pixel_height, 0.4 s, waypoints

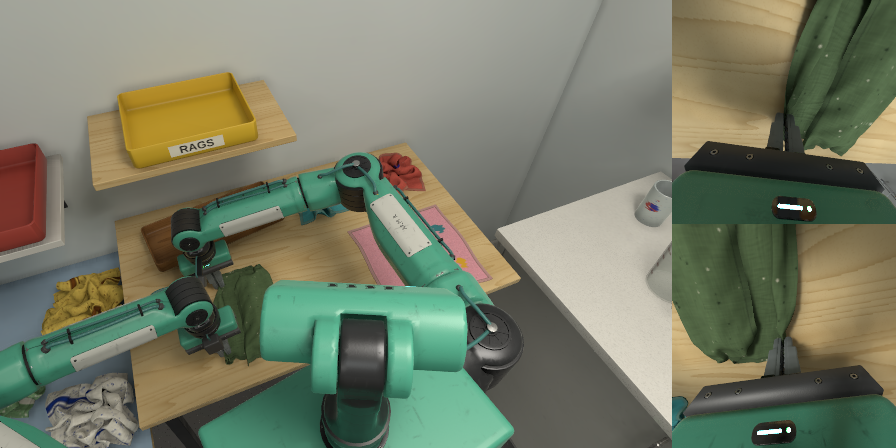R -285 905 619, 9 99 4, -92 10 -38, 3. L -241 906 444, 12 99 4, 91 -12 39, 4. Base. Camera 921, 0 74 67, 100 -1 0

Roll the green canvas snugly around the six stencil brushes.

R217280021501500497501 L224347020501500499501 B500500500
